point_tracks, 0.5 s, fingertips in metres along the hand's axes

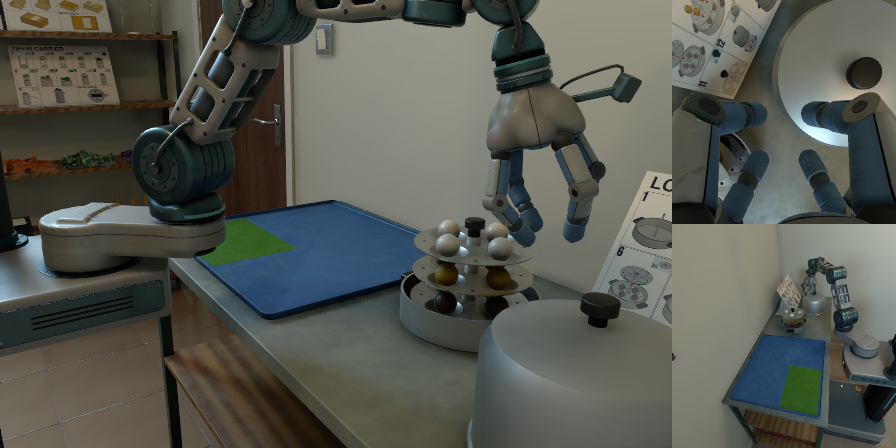R 251 -1 637, 26 95 20, -93 30 -21, 50, tips 0 -34 157, 35 0 158, 0 35 158, -35 0 157. Base. Camera 1243, 1 -96 -29
0: (531.1, 120.4, 0.614)
1: (575.7, 212.9, 0.645)
2: (524.6, 230.7, 0.630)
3 thumb: (0.000, -0.034, 0.157)
4 index: (0.035, 0.000, 0.158)
5 middle: (0.000, 0.035, 0.158)
6 ring: (-0.035, 0.000, 0.157)
base: (0.000, 0.000, 0.000)

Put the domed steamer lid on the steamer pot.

0: (562.1, 133.8, 0.532)
1: (626.7, 234.9, 0.553)
2: (571.3, 261.7, 0.536)
